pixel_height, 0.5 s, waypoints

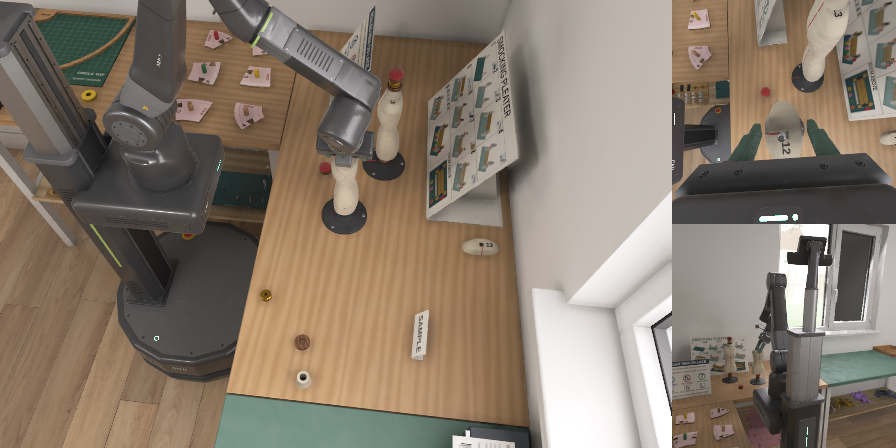R 33 860 735, 5 88 47, 99 0 -12, 65. Base. Camera 1096, 1 84 54, 100 -1 0

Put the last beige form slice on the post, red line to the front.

R346151256500500500500 B500500500
